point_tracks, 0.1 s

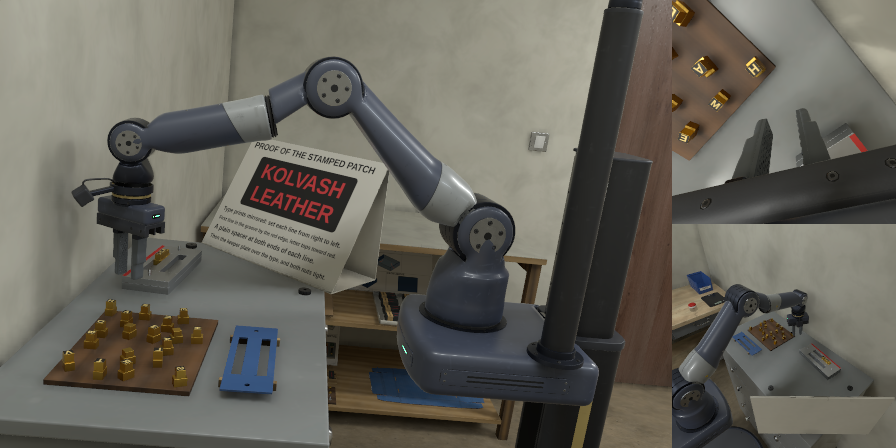R -358 78 1040, -11 96 24, -88 -21 42, 27. Base. Camera 1379, 11 -97 -23
0: (130.4, 200.7, 1.012)
1: (138.2, 271.5, 1.030)
2: (118.1, 265.0, 1.050)
base: (0.000, 0.000, 0.000)

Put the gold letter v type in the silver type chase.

0: (118.6, 207.8, 0.955)
1: (125.5, 283.2, 0.970)
2: (107.4, 275.4, 0.995)
